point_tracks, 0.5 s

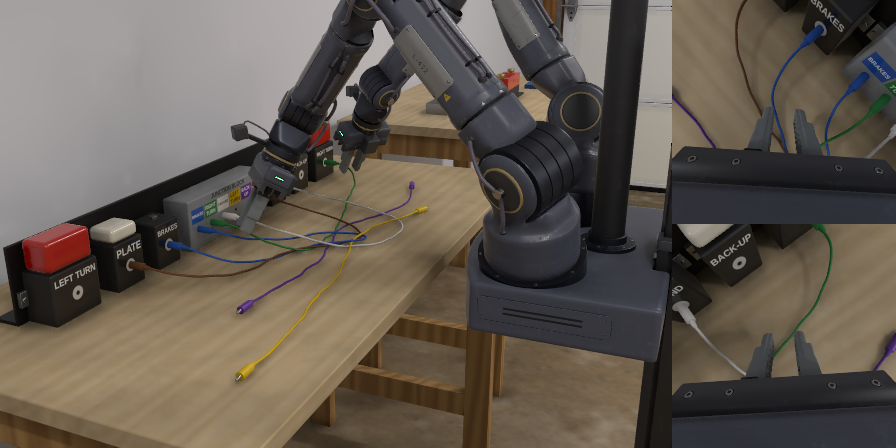R 32 -131 1756, -26 67 70, 85 -19 49, 23. L -160 -1 1394, -46 87 16, -27 -31 91, 23. Base. Camera 530, -2 -94 -33
0: (364.5, 124.3, 1.672)
1: (341.1, 166.1, 1.746)
2: (357.3, 163.1, 1.767)
10: (275.3, 162.6, 1.374)
11: (243.0, 218.5, 1.413)
12: (247.0, 226.0, 1.374)
base: (0.000, 0.000, 0.000)

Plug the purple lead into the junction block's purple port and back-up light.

0: (387.5, 124.5, 1.684)
1: (370.0, 164.4, 1.770)
2: (388.3, 162.7, 1.780)
10: (277.0, 173.0, 1.324)
11: (243.8, 235.5, 1.341)
12: (256.8, 242.1, 1.308)
